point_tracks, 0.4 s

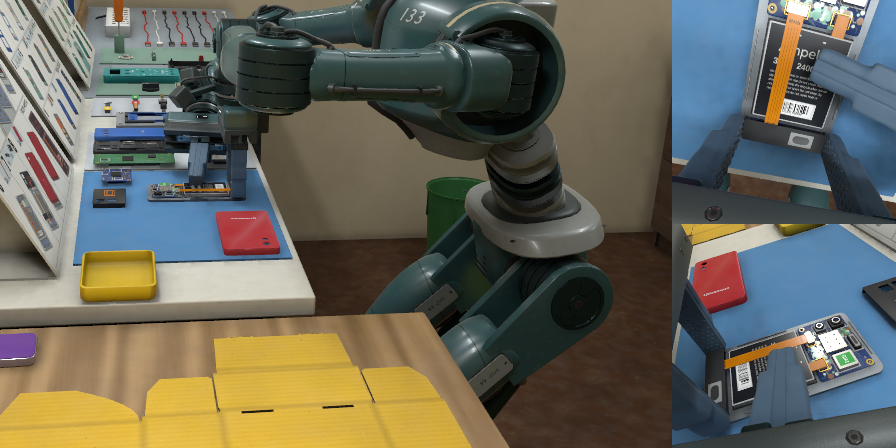R -208 -72 1521, 0 71 -70, -100 -5 -5, 0. L -148 -64 1516, -5 94 35, -19 -35 92, 63. Base. Camera 487, 5 -94 -34
0: (202.1, 122.7, 1.605)
1: (201.9, 174.9, 1.521)
2: (188.3, 174.2, 1.520)
10: (236.2, 101.0, 1.474)
11: (232.4, 171.6, 1.554)
12: (237.9, 189.2, 1.477)
base: (0.000, 0.000, 0.000)

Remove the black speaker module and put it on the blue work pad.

0: (202.1, 129.3, 1.608)
1: (202.8, 183.7, 1.528)
2: (189.3, 183.2, 1.527)
10: (234.8, 97.7, 1.471)
11: (232.1, 169.6, 1.547)
12: (236.8, 184.8, 1.480)
